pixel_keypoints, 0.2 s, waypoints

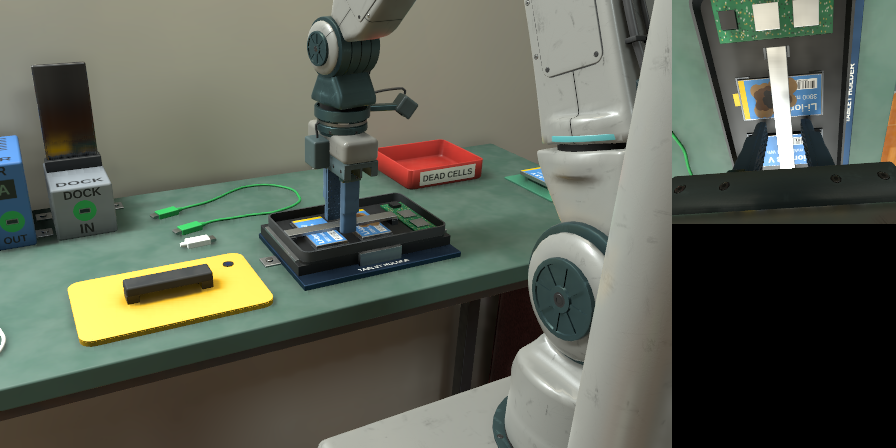R 6 -10 905, -1 91 41, 43 38 -82, 36. Base. Camera 409, 1 -91 -41

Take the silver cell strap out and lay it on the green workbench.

R505359500 B500500500
